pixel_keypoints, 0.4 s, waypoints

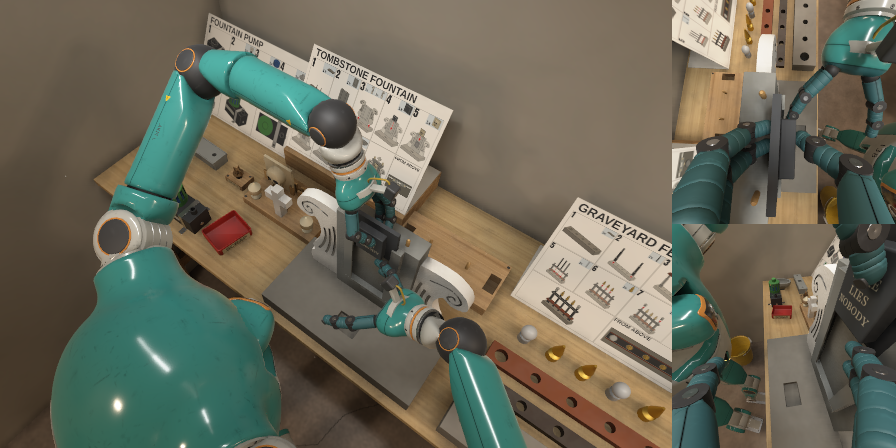R 40 129 834, -61 -19 77, 69 -60 40, 126, tips 0 -75 145, 12 74 147, -12 74 147. L 72 16 811, 33 70 63, -61 67 -43, 21, tips 0 19 146, 12 -19 147, -12 -19 147. Base. Camera 1063, 0 -55 -83

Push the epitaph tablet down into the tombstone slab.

R563645526492649526544573522i500500500m500500500 L518433493528526488548492499t500513500i500486500m500487500
